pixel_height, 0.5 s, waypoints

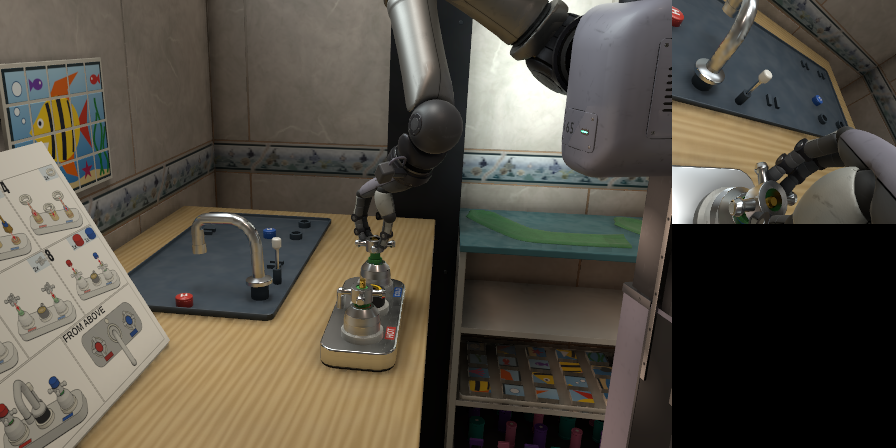R 59 291 885, -2 100 -2, -60 0 80, 24, tips 12 21 104, 20 58 105, 5 58 105, -9 36 46. Base. Camera 396, 0 29 96, 100 -1 0

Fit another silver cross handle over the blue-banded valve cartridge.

R373245093500500500485t503518495i500491498m499492497r500500500 B500500500
